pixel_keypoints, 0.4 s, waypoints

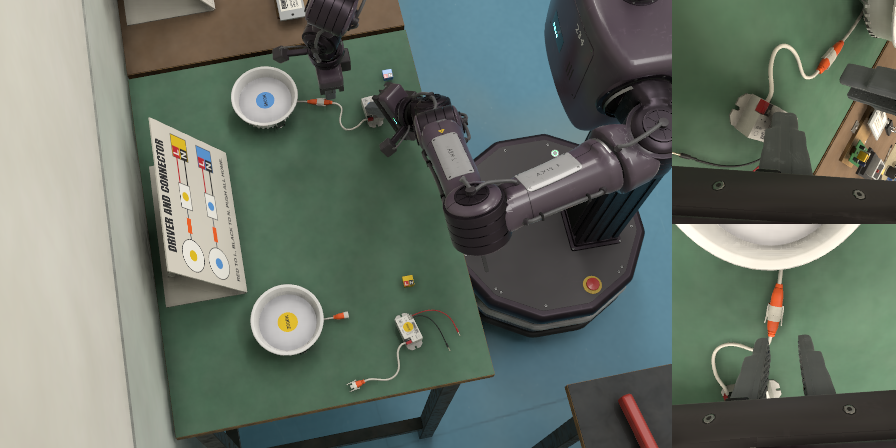R -14 -278 1910, 4 36 93, -18 -92 36, 24. L 75 -234 1904, -52 -18 84, -55 -68 -49, 0. Base. Camera 1735, -2 -35 -93

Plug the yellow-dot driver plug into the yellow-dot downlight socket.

R464295460469357462468322463 L562346465535321470539334470
